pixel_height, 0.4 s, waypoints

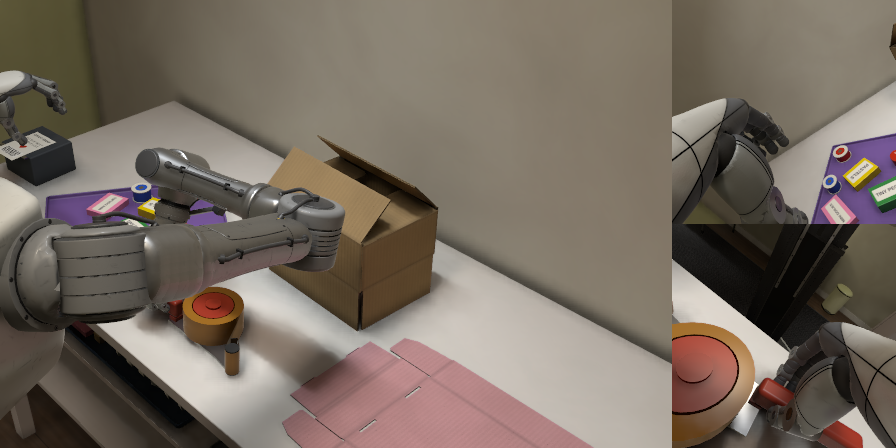R -294 1003 1269, 9 100 -2, -59 4 -81, 17, tips 15 32 134, 24 65 135, 7 65 134, -11 64 131. L -553 774 1516, 29 91 31, -61 42 -67, 75, tips 11 -5 134, 25 -96 135, 6 -96 135, -11 -97 131. Base. Camera 1046, 1 55 84, 100 -1 0

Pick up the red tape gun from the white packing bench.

R173271104536523511485t503530489i498486495m499493498r500495498 L040122273500500500501t500500500i500500500 B500500500
